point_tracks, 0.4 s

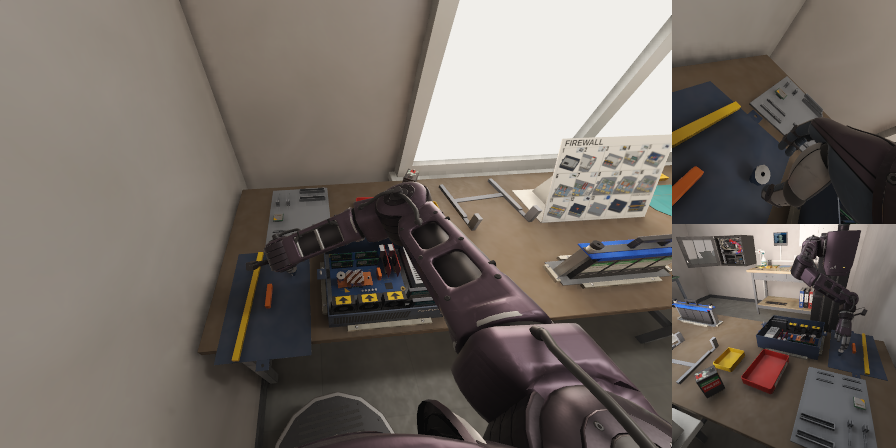R -134 109 681, 0 67 75, -10 -74 66, 47, tips 13 10 104, 20 69 105, 5 69 105, -8 34 54, -18 34 49. Base. Head -12 48. Camera 657, 0 -67 -74
0: (282.4, 234.4, 0.591)
1: (289.0, 270.0, 0.659)
2: (289.7, 250.8, 0.703)
3: (0.013, 0.010, 0.104)
4: (0.020, 0.069, 0.105)
5: (0.005, 0.069, 0.105)
6: (-0.008, 0.034, 0.054)
7: (-0.018, 0.034, 0.049)
base: (0.000, 0.000, 0.000)
head: (-0.211, 0.837)

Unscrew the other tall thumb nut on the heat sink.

0: (295.1, 220.6, 0.538)
1: (299.3, 261.1, 0.605)
2: (301.8, 240.7, 0.650)
3: (0.013, 0.009, 0.104)
6: (-0.008, 0.034, 0.055)
